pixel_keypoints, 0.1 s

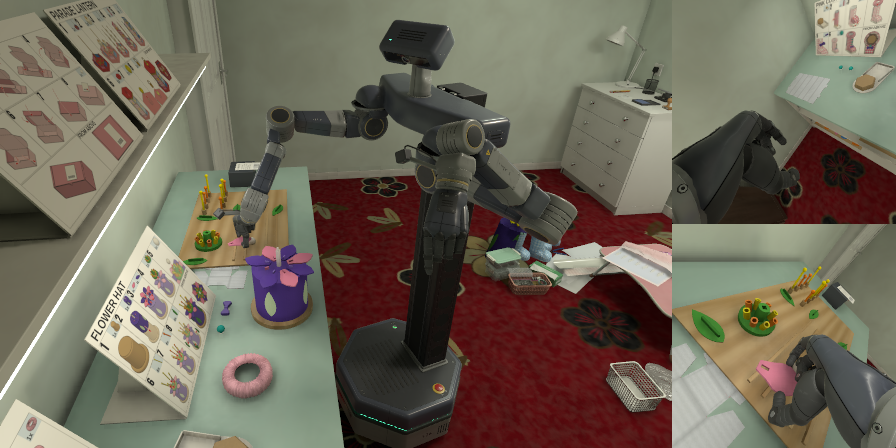R -318 62 1492, -8 86 50, -43 -48 77, 26, tips 16 18 107, 16 74 108, 6 44 64, -10 41 58, -22 41 53. L 185 68 861, -1 85 53, 31 -50 81, 26, tips 15 -18 125, 15 -75 126, 6 -44 74, -10 -40 66, -22 -39 60. Base. Camera 1730, 0 -85 -53

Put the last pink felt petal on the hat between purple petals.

R403469485407520491402514481t500504499i501495498m500500500r500501500l500501499 L601472500595540503592563497t500500500i500500500m500500499r500500500l500500500
